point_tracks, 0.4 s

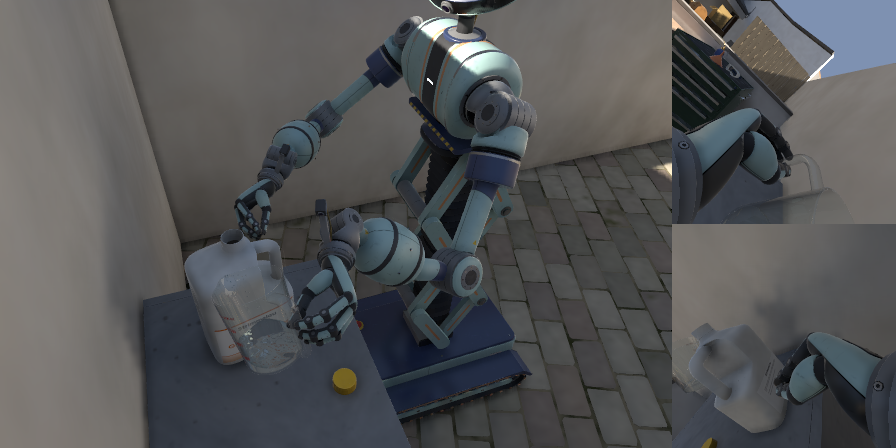R -176 14 1142, 30 85 -43, -95 21 -24, 0, tips 14 39 124, 21 48 125, 4 49 125, -12 51 122. L -54 151 756, -70 57 -44, -70 -42 57, 4, tips 10 -35 124, 22 -51 123, 4 -57 124, -12 -60 120. Camera 902, -1 -75 -67
0: (246.0, 186.2, 1.195)
1: (262.1, 228.2, 1.145)
2: (253.5, 230.1, 1.140)
3: (0.014, 0.039, 0.124)
4: (0.021, 0.048, 0.125)
5: (0.004, 0.049, 0.125)
6: (-0.012, 0.051, 0.122)
10: (353.2, 274.5, 0.809)
11: (293.9, 319.1, 0.763)
12: (304.5, 327.7, 0.749)
13: (0.010, -0.035, 0.124)
14: (0.022, -0.051, 0.123)
15: (0.004, -0.057, 0.124)
16: (-0.012, -0.060, 0.120)

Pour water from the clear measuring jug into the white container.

0: (246.2, 186.2, 1.195)
1: (262.4, 228.2, 1.145)
2: (253.7, 230.1, 1.140)
3: (0.014, 0.042, 0.123)
4: (0.022, 0.050, 0.125)
5: (0.004, 0.049, 0.124)
6: (-0.012, 0.052, 0.122)
10: (343.1, 332.6, 0.832)
11: (283.5, 376.5, 0.784)
12: (291.7, 385.5, 0.775)
13: (0.022, -0.066, 0.110)
14: (0.020, -0.043, 0.119)
15: (0.004, -0.050, 0.121)
16: (-0.011, -0.053, 0.117)
